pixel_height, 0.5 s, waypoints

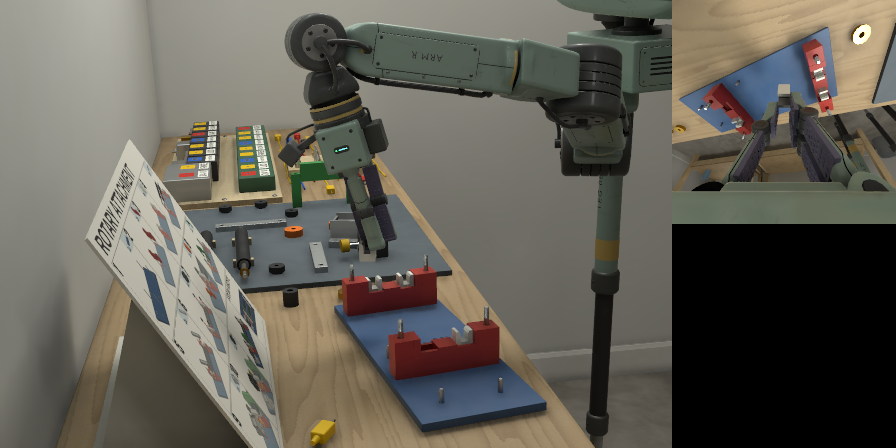R 32 345 1108, 25 97 -4, 15 0 99, 13. Base. Camera 483, -1 29 96, 100 5 0

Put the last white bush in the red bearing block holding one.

R429275122500457499496 B500500500
